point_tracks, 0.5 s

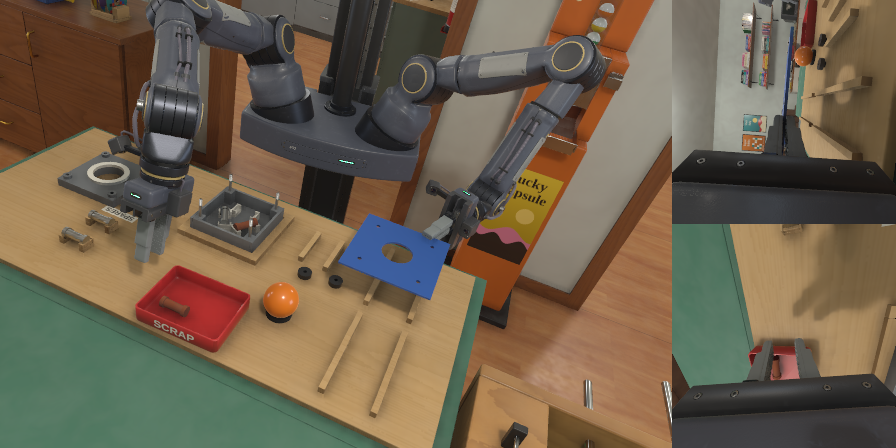R -293 40 797, -28 89 36, 30 -27 91, 27. L 172 23 934, -65 35 -67, -18 79 59, 3. Base. Camera 634, 18 -79 -59
0: (161.1, 178.3, 0.754)
1: (139.4, 253.6, 0.775)
2: (158.6, 244.0, 0.818)
10: (459.6, 213.5, 1.015)
11: (426.1, 240.4, 0.941)
12: (429.9, 230.5, 0.927)
base: (0.000, 0.000, 0.000)

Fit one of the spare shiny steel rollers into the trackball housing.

0: (103.2, 145.4, 0.798)
1: (96.6, 214.7, 0.845)
2: (116.6, 202.5, 0.883)
10: (459.4, 213.4, 1.015)
11: (426.3, 239.4, 0.940)
12: (429.4, 231.1, 0.928)
